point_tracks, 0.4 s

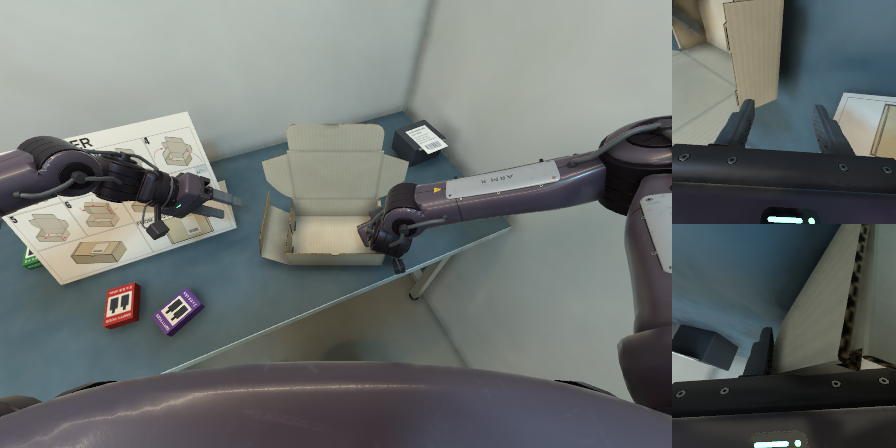R 113 -10 712, 6 -17 98, -89 43 13, 22. L -250 -37 621, 59 20 79, -79 34 51, 60. Base. Head 0 56. Camera 1422, 0 -56 -83
0: (383.0, 227.7, 0.594)
1: (385.0, 215.8, 0.710)
2: (370.5, 222.6, 0.715)
10: (171.1, 192.2, 0.527)
11: (216.6, 213.4, 0.641)
12: (237.1, 200.5, 0.601)
base: (0.000, 0.000, 0.000)
head: (-0.001, 0.979)

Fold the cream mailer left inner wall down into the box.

0: (380.7, 232.0, 0.607)
1: (382.5, 218.8, 0.721)
2: (370.1, 224.8, 0.727)
10: (179.9, 212.1, 0.596)
11: (230.0, 223.0, 0.698)
12: (240.1, 207.6, 0.643)
